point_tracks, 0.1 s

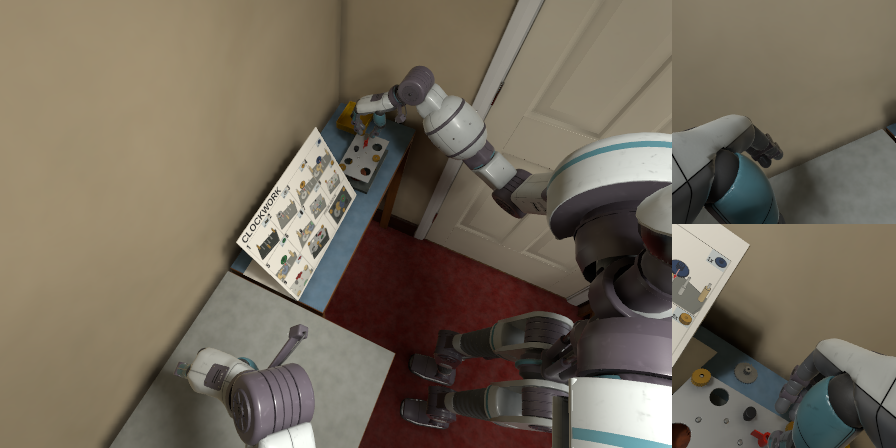R 103 -311 1258, -4 47 88, -90 -40 18, 22, tips 22 37 153, 30 78 154, 6 79 154. L -189 283 694, -2 48 88, 96 25 -12, 119, tips 21 14 152, 30 -130 154, 6 -130 154. Base. Camera 1897, 2 -48 -88
0: (370.0, 102.9, 1.152)
1: (371.5, 132.2, 1.254)
2: (360.1, 127.7, 1.262)
3: (0.022, 0.037, 0.153)
4: (0.030, 0.078, 0.154)
5: (0.006, 0.079, 0.154)
10: (215.2, 367.3, 0.588)
11: (267.6, 388.2, 0.685)
12: (197.6, 365.4, 0.702)
13: (0.021, 0.014, 0.152)
14: (0.030, -0.130, 0.154)
15: (0.006, -0.130, 0.154)
base: (0.000, 0.000, 0.000)

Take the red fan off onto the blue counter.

0: (370.3, 106.6, 1.166)
1: (372.1, 135.5, 1.267)
2: (360.1, 130.7, 1.275)
3: (0.021, 0.036, 0.153)
4: (0.030, 0.080, 0.155)
5: (0.006, 0.081, 0.154)
10: (215.3, 367.3, 0.588)
11: (267.6, 388.2, 0.685)
12: (197.7, 365.4, 0.702)
13: (0.021, 0.013, 0.152)
